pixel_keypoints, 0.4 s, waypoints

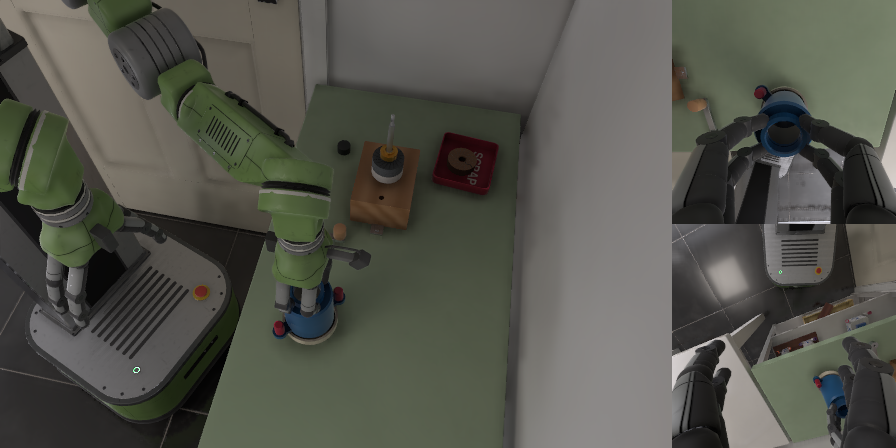R -299 61 772, 1 54 84, 53 -71 45, 126, tips 18 -74 147, 18 74 147, -18 74 147, -18 -74 147. L -43 97 860, 1 54 84, -26 81 -52, 31, tips 19 23 145, 18 -24 146, -18 -26 146, -18 25 146. Base. Camera 918, 0 -54 -84

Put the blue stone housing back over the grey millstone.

R243494500237630500314508500 L464516464465597472472565464t499476489i500537481m500539481r500461481
